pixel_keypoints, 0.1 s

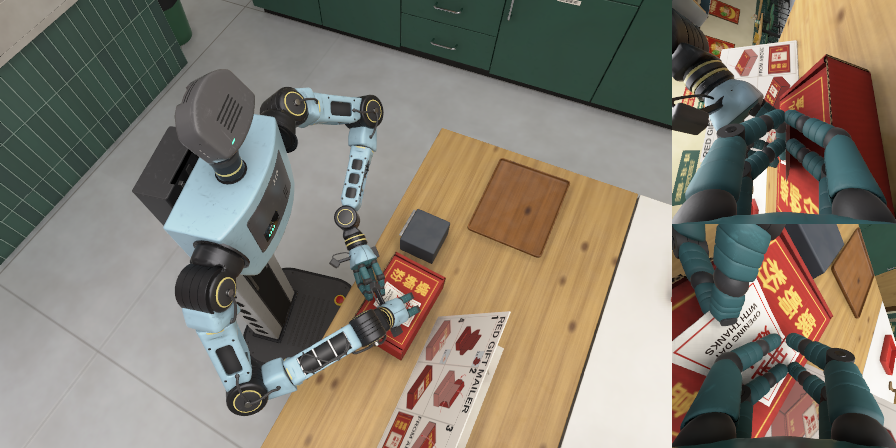R 191 219 1240, 54 -9 84, 73 -44 -52, 4, tips 18 -10 131, 19 10 131, -19 11 132, -19 -4 128. L 105 188 1242, 33 92 -21, -22 29 93, 0, tips 18 7 130, 19 -6 130, -19 -5 130, -19 10 130. Base. Camera 2088, -11 -48 -87

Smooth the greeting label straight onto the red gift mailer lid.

R551638505565623507574618504t500500500i500500500m500499500r500465508 L522541500537603503540601497t500497499i500504499m500501499r500499500 B500500500
